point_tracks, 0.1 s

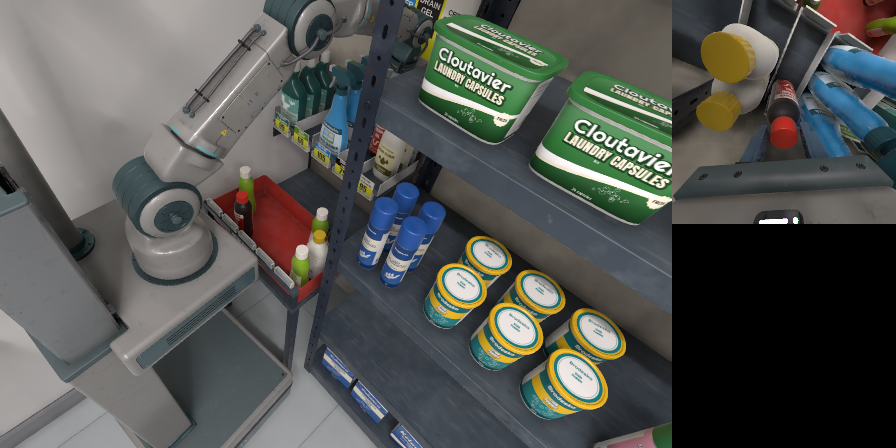R 158 -344 1012, -9 49 86, -96 -28 6, 44. Base. Camera 1000, 14 -65 -75
0: (400.8, 65.6, 0.908)
1: (401.3, 105.4, 1.010)
2: (379.5, 99.6, 1.014)
base: (0.000, 0.000, 0.000)

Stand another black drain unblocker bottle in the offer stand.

0: (403.8, 56.0, 0.889)
1: (404.1, 97.6, 0.991)
2: (381.8, 91.7, 0.995)
